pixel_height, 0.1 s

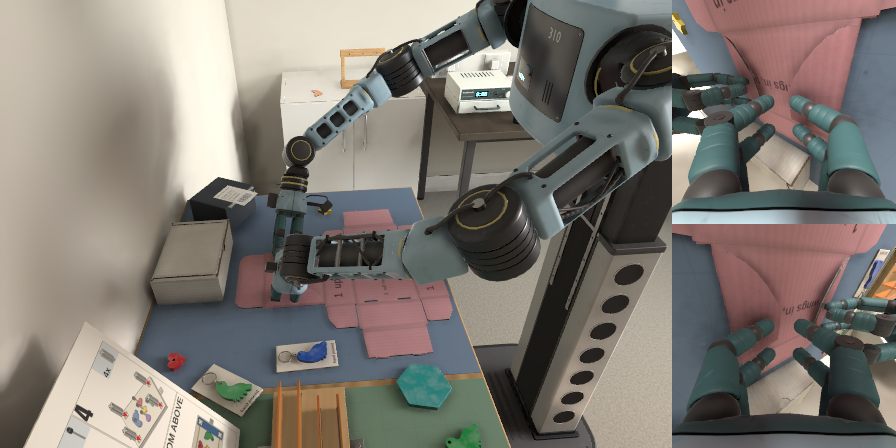R -128 654 800, -15 75 -64, 21 -61 -77, 19, tips 19 -17 131, 19 18 131, -19 18 131, -19 -18 131. L -119 651 710, -25 75 62, -9 62 -78, 15, tips 19 13 130, 19 -18 131, -19 -18 131, -19 18 131. Base. Camera 690, -1 59 81, 100 2 0

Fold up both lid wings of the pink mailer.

R284248042500499501519t500482503i500500500m500500500r500500500 L283275047499500501505t500505501i500500500m500500500r500500500 B500500500
